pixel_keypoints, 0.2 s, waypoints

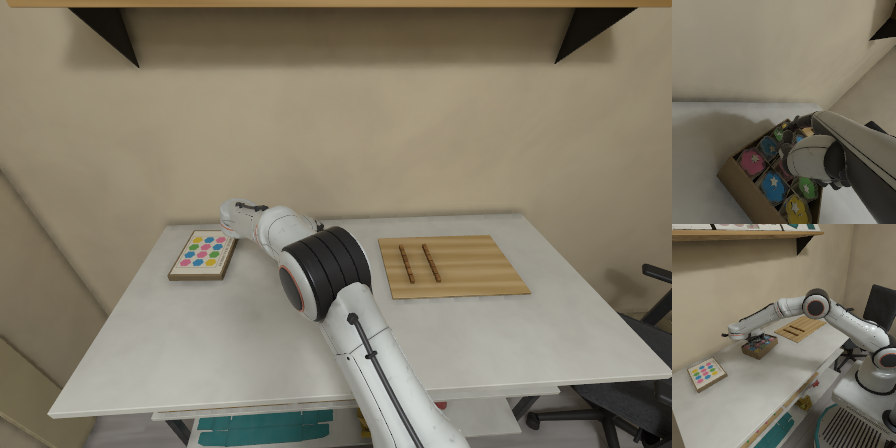R -96 90 965, 17 71 69, 82 -49 30, 0, tips 47 111 135, 41 156 172, 8 57 91, -14 53 84, -31 53 77. Base. Camera 699, 0 -80 -60

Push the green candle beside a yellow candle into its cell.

R459502500466544499471539499t500500500i500497502m500500500r500500500l500500500 B500500500
